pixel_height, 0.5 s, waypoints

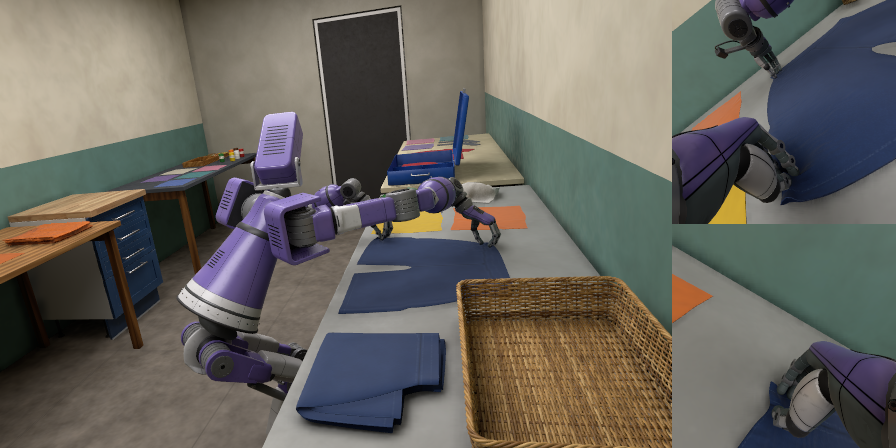R 458 593 1588, 3 100 -2, 89 -3 -46, 17, tips 16 34 122, 21 65 124, 4 67 124, -13 67 122. L 110 591 1772, 2 100 -1, -96 2 28, 0, tips 13 -45 122, 28 -50 124, 4 -57 126, -12 -49 122. Base. Camera 608, -3 28 96, 99 12 0

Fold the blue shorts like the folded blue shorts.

R485242011500500501546t499472502i500520501m500517502r500513500 L381236014500500501500t506476487i492513492m501512495r500500500 B500500500
